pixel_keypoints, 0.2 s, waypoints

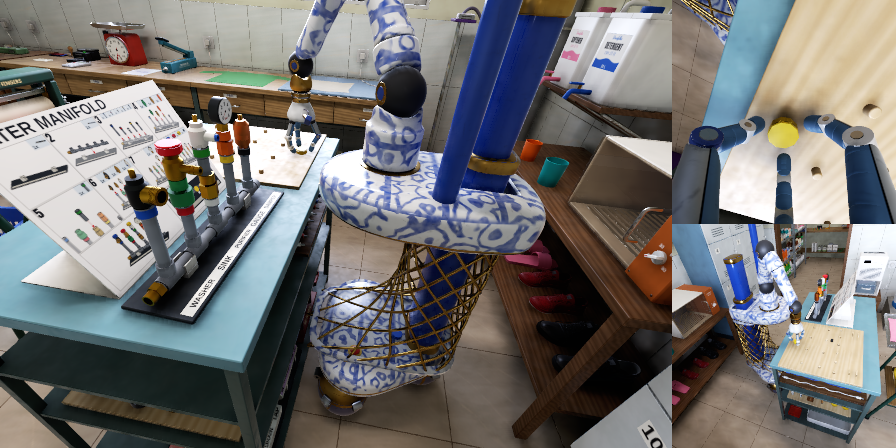R -118 -265 1053, -6 82 57, -98 -15 13, 52, tips 0 -33 147, 30 17 147, -30 17 146. Base. Camera 1235, 6 -81 -58

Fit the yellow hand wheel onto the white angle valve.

R464331502474386503456383501t500505500i495498500m504498500 B500500500
